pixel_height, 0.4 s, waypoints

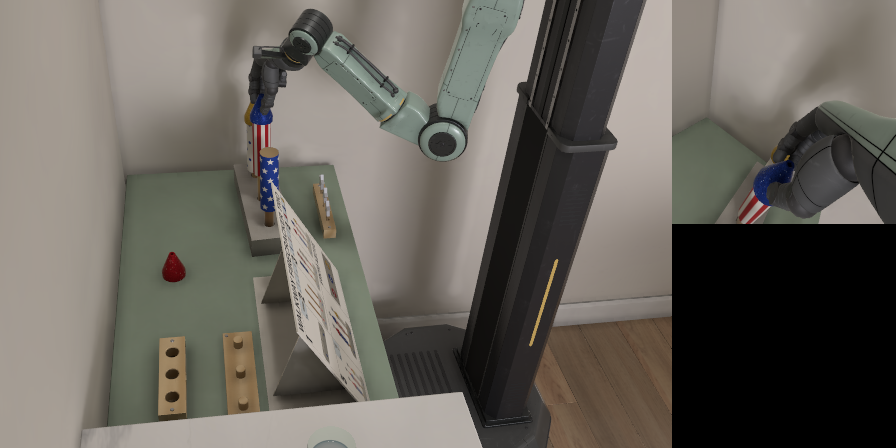R -120 876 1516, -20 98 -5, -34 -2 94, 25, tips 19 34 148, 30 78 149, 7 80 149, -13 52 67. Base. Camera 1195, 3 63 78, 100 -5 0

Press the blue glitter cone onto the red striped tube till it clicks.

R261103314507500502485t501515496i499493499m500491497r500499500 B500500500
